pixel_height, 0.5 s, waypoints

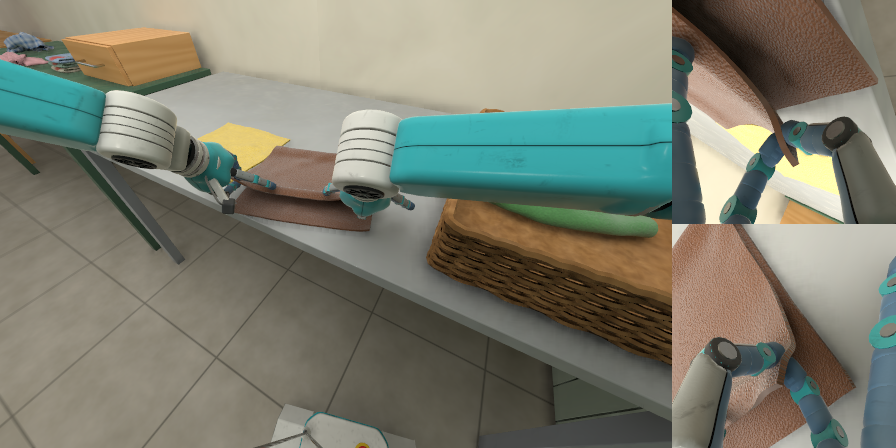R 56 290 349, 10 77 63, -19 64 -75, 0, tips 0 -8 120, 83 0 119, 0 2 117, -75 0 122. L -204 291 408, 13 76 63, -18 65 -74, 0, tips 0 6 120, 76 0 122, 0 -5 120, -84 0 118. Base. Head 13 46. Camera 341, 0 72 70, 100 0 0

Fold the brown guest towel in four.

R363207040500501497500t500519486i503500498m500480483r500500500 L234188039500500500500t500481486i501500499m500527477r500500500
